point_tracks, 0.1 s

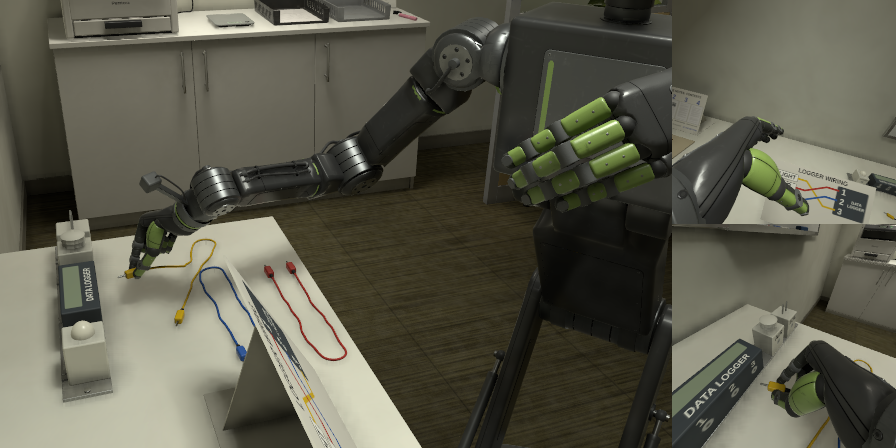R -347 74 1284, -46 88 13, -52 -39 76, 3, tips 16 31 124, 16 53 126, 6 45 63, -10 43 56, -22 42 51. L 182 -58 630, -67 39 63, 62 -18 76, 96, tips 15 12 123, 21 -106 124, 4 -106 125, -13 -107 122, -28 -104 102. Base. Camera 719, 2 -89 -45
0: (164.7, 204.8, 1.268)
1: (137.2, 268.6, 1.275)
2: (133.0, 262.9, 1.292)
3: (0.016, 0.031, 0.124)
4: (0.016, 0.053, 0.126)
5: (0.006, 0.045, 0.063)
6: (-0.010, 0.043, 0.056)
7: (-0.022, 0.042, 0.051)
10: (684.2, 82.8, 0.554)
11: (573.4, 147.5, 0.674)
12: (518.9, 163.0, 0.585)
13: (0.015, 0.012, 0.123)
14: (0.021, -0.106, 0.124)
15: (0.004, -0.106, 0.125)
16: (-0.013, -0.107, 0.122)
17: (-0.028, -0.104, 0.102)
base: (0.000, 0.000, 0.000)

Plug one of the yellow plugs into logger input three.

0: (161.2, 206.6, 1.269)
1: (132.3, 268.3, 1.283)
2: (130.1, 263.1, 1.299)
3: (0.018, 0.047, 0.119)
4: (0.019, 0.037, 0.119)
6: (-0.011, 0.043, 0.055)
7: (-0.021, 0.041, 0.051)
10: (684.2, 82.9, 0.554)
11: (573.3, 147.5, 0.674)
12: (518.8, 162.9, 0.585)
